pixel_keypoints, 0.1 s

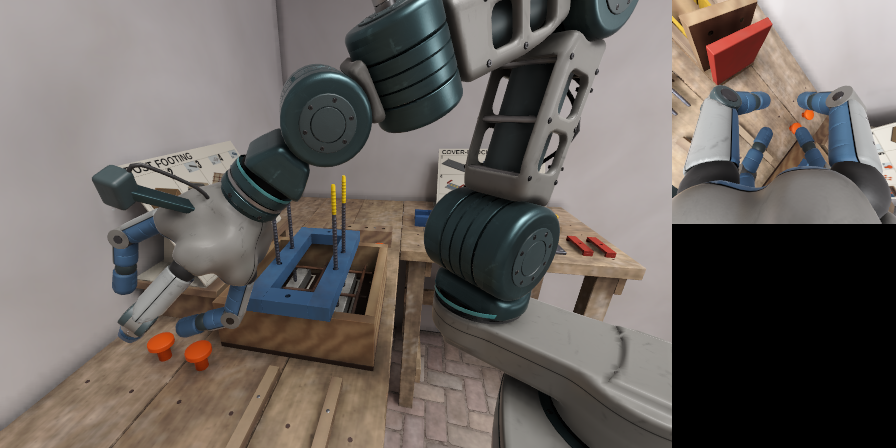R -189 84 324, -68 67 29, 5 -36 93, 56, tips 0 -37 158, 37 0 158, 0 37 158, -37 0 158. Base. Camera 470, -3 -93 -37

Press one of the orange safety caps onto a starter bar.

R368539585292660625343598607t500501500i499500500m500500500r500500500 B500500500
